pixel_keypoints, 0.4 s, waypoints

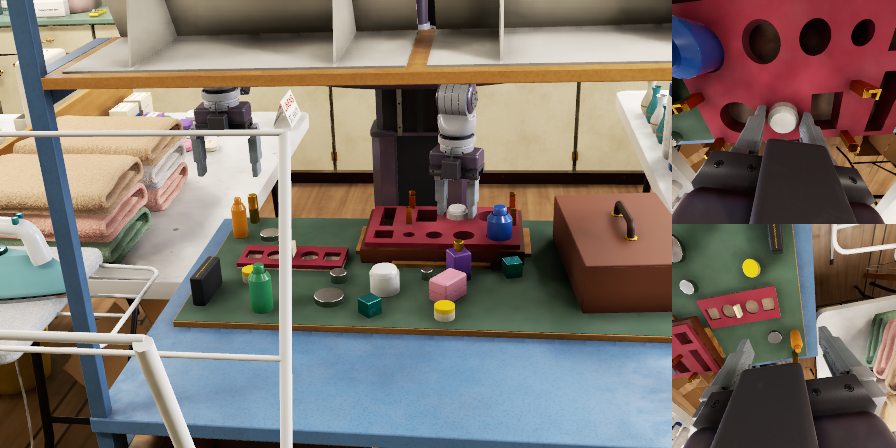R -198 -103 1641, 6 91 41, -98 -1 17, 94. L 236 -30 1723, 6 91 40, -91 -12 40, 50. Base. Camera 750, -6 -91 -40

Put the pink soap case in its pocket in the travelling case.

R386323500423416500364416500 L619374491602459491636465491 B500500500
